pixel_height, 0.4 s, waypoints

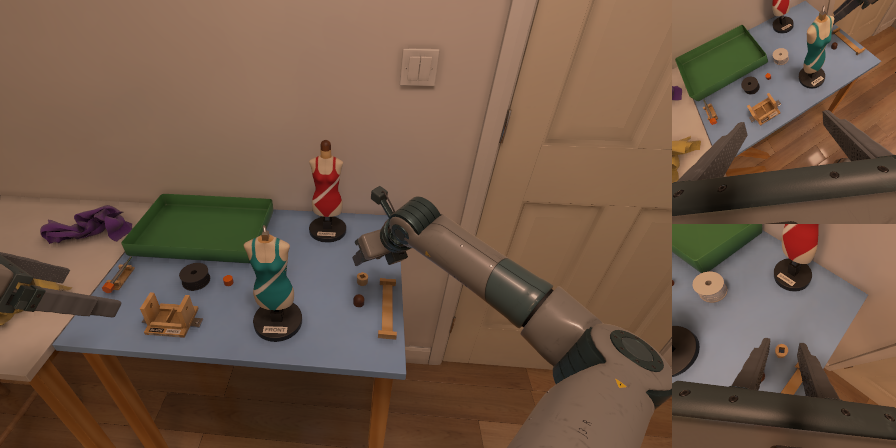R 70 616 686, -25 80 55, 91 0 41, 44. L -385 436 414, 32 79 53, 85 0 -52, 122. Base. Camera 719, 0 60 80, 100 1 0

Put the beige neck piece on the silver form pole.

R361275020500501500500 L082289283500500500500 B500500500
